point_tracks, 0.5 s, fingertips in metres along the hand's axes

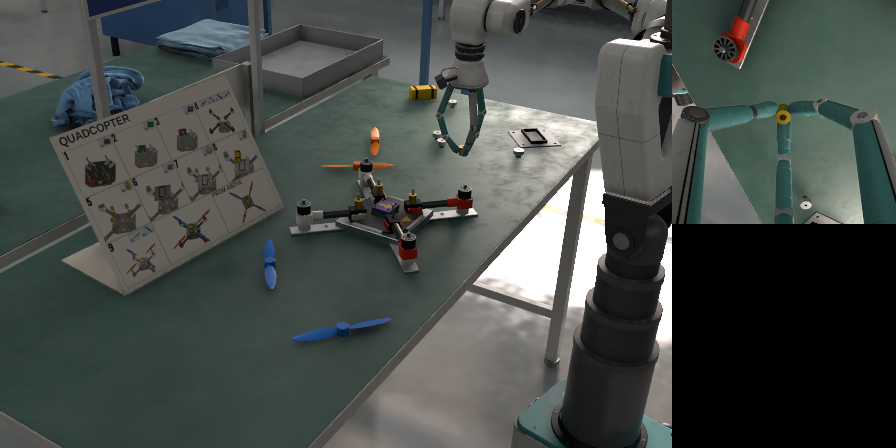R 273 -162 1735, 1 87 49, -17 -48 86, 11, tips 0 -14 199, 10 6 199, -9 5 200. Base. Camera 817, 0 -87 -49
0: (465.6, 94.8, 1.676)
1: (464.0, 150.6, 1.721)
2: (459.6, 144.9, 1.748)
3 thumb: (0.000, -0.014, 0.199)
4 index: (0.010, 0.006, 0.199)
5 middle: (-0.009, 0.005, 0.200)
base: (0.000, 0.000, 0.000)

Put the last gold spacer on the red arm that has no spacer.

0: (416.9, 118.5, 1.563)
1: (415.7, 176.4, 1.613)
2: (412.3, 172.2, 1.630)
3 thumb: (0.000, -0.006, 0.197)
4 index: (0.000, 0.000, 0.195)
5 middle: (0.002, 0.000, 0.196)
